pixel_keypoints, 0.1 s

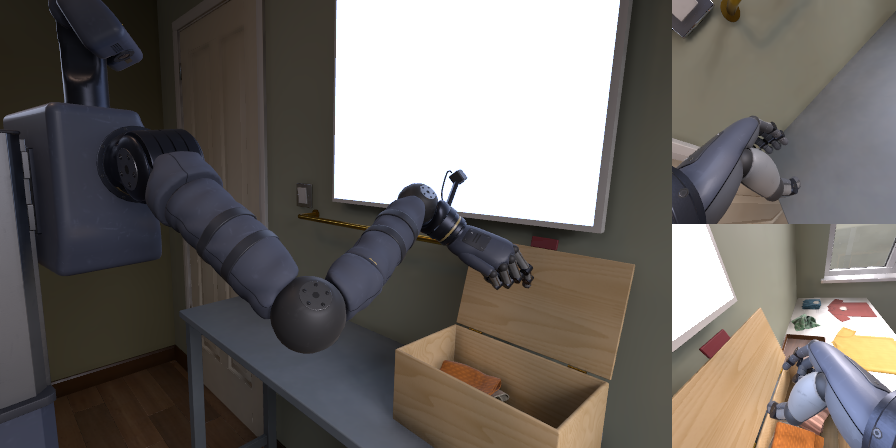R 318 100 714, 51 69 52, 62 13 -77, 35, tips 15 13 124, 15 82 125, 6 44 74, -10 40 66, -22 39 59. L -311 148 1330, 4 98 18, -89 12 -45, 52, tips 14 -14 124, 21 -80 126, 4 -80 126, -12 -81 121, -28 -83 109. Camera 506, 1 -99 -15

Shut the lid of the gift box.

R653494493659552500690562493t500496500i500504500m500499499r500500500l501500500 L407512500399565498421560502t500500500i500500500m500500500r500500500l500500500
